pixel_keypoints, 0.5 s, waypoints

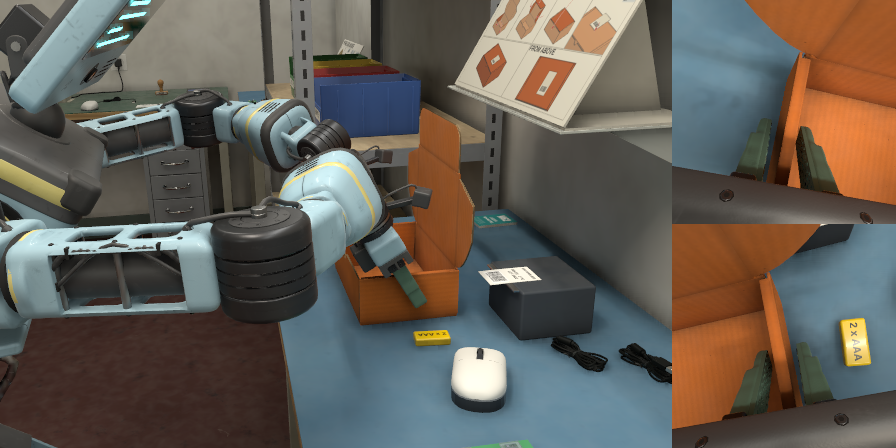R 117 103 1018, 51 78 36, 17 32 -93, 26. L 83 34 1227, 50 80 34, 16 30 -94, 26. Base. Camera 474, -3 -95 -32

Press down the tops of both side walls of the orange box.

R564430482567539481576556480 L534383483544487481538476482 B500500500
